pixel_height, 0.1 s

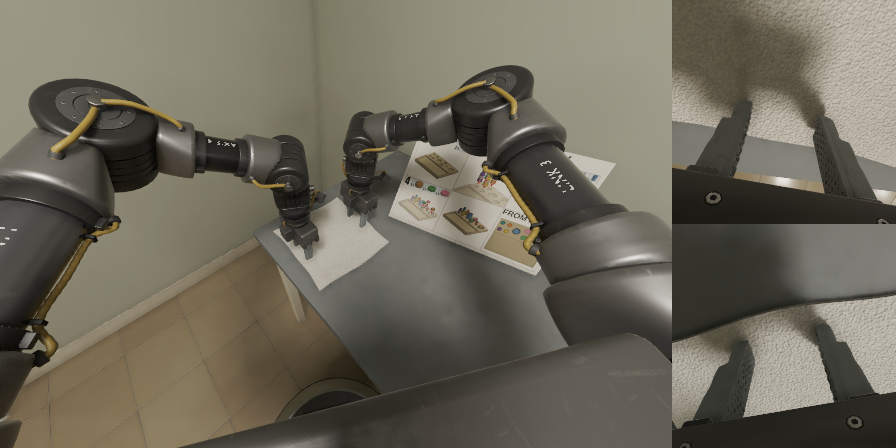R 65 537 497, 0 100 0, 62 0 -79, 48. L -93 528 373, 0 100 -1, 62 -1 -79, 48. Base. Head -11 49. Camera 554, 0 75 66, 100 0 0

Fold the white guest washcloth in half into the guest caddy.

R355217015 L302247026 B500500500
